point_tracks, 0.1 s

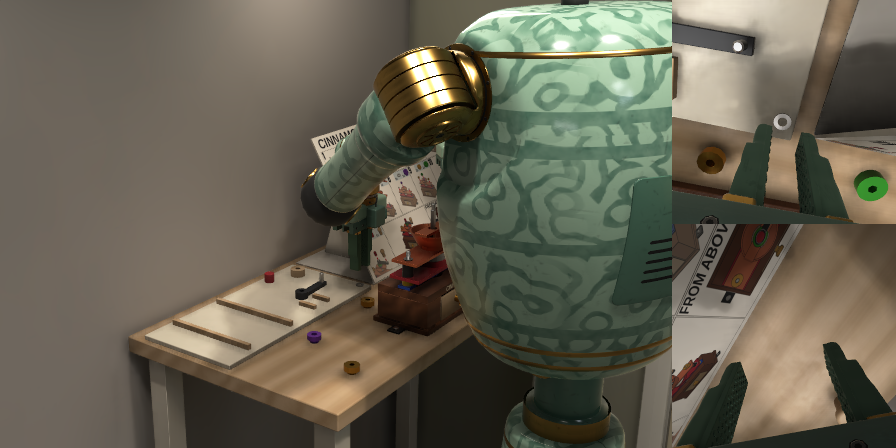R 262 -51 1962, 1 95 33, 99 -6 14, 59. L 45 70 1783, 0 95 32, 58 -26 77, 20. Base. Camera 697, 0 -95 -32
0: (464.8, 141.4, 1.923)
1: (443.8, 199.3, 1.956)
2: (481.3, 197.2, 1.968)
10: (359.3, 198.9, 1.744)
11: (365.1, 257.2, 1.798)
12: (353.0, 263.5, 1.767)
base: (0.000, 0.000, 0.000)

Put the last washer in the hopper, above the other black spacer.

0: (464.9, 141.4, 1.923)
1: (443.8, 199.3, 1.956)
2: (481.3, 197.2, 1.968)
10: (359.2, 200.8, 1.743)
11: (365.6, 258.5, 1.799)
12: (352.4, 265.4, 1.767)
